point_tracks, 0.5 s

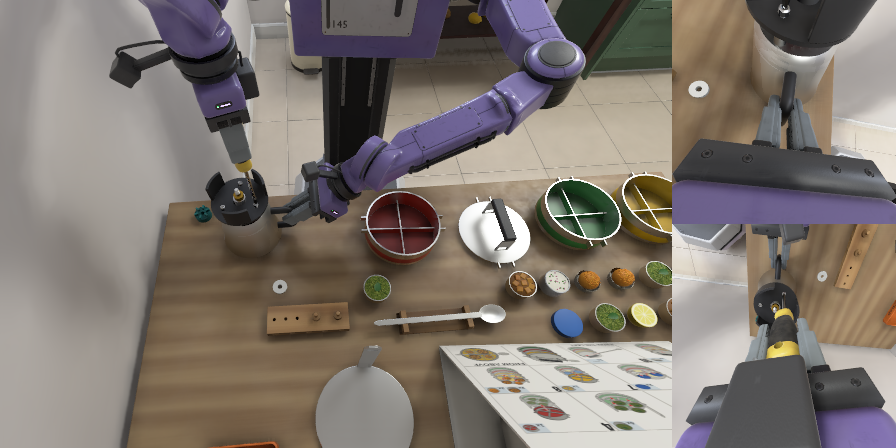R -142 -115 507, -1 50 87, 38 80 -46, 33. L -90 -20 716, -77 39 51, -11 -86 49, 14. Base. Camera 674, 1 -50 -87
0: (209.7, 67.8, 0.403)
1: (230.2, 128.9, 0.519)
2: (239.7, 155.1, 0.495)
10: (336.0, 186.1, 0.655)
11: (289.6, 205.8, 0.725)
12: (290.5, 220.0, 0.708)
base: (0.000, 0.000, 0.000)

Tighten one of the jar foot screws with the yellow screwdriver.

0: (211.0, 73.3, 0.409)
1: (235.3, 134.2, 0.524)
2: (236.7, 156.7, 0.503)
10: (336.1, 186.3, 0.656)
11: (289.8, 208.7, 0.722)
12: (290.3, 217.2, 0.712)
